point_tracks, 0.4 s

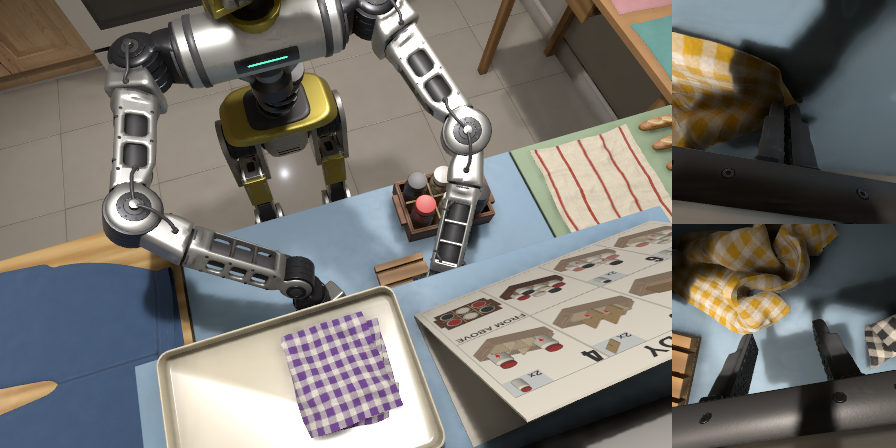R 3 234 922, 35 66 66, -75 62 -23, 54. L 214 272 975, 7 74 67, 100 -9 -1, 3. Base. Camera 1849, -4 -39 -92
0: (314.8, 303.3, 0.842)
1: (349.5, 322.4, 0.930)
2: (323.1, 346.3, 0.913)
10: (436.3, 313.3, 0.894)
11: (436.7, 345.2, 0.975)
12: (426.3, 346.1, 0.975)
base: (0.000, 0.000, 0.000)

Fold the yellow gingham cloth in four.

0: (314.8, 303.1, 0.842)
1: (349.5, 322.3, 0.930)
2: (323.1, 346.2, 0.913)
10: (437.4, 312.1, 0.880)
11: (437.0, 344.7, 0.960)
12: (427.9, 345.4, 0.960)
